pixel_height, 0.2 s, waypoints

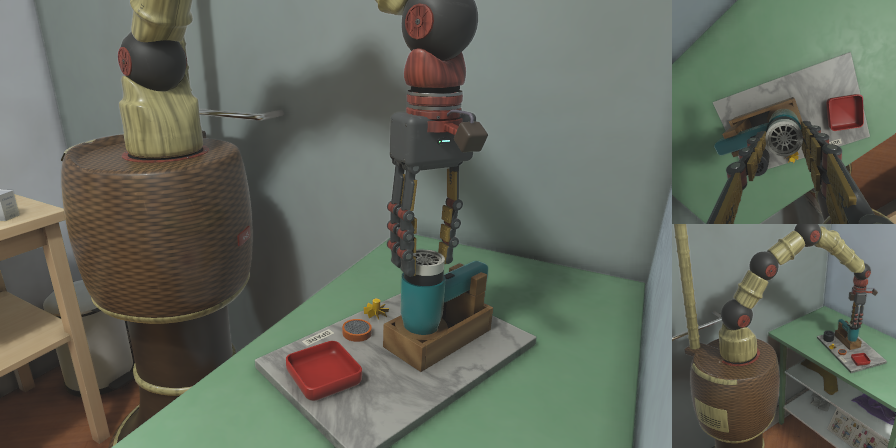R 113 265 575, 0 100 0, -93 0 -37, 50. Camera 432, -1 36 93, 100 2 0

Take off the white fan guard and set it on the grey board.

R425246174500500500497
